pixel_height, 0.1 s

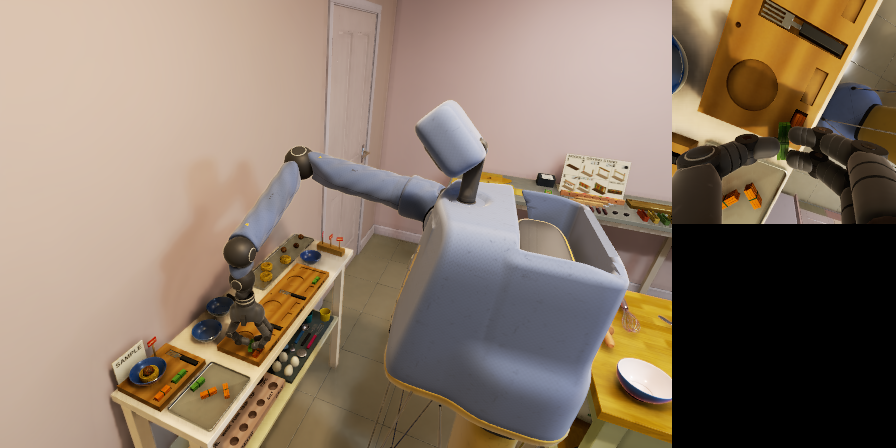R -239 927 904, 5 100 -1, 100 -5 -3, 7, tips 0 -16 158, 15 14 160, -15 14 160. Base. Camera 994, 2 46 89, 100 -5 0

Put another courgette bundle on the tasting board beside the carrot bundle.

R262334064500527499493t500502499i500498498m500497498 B500500500
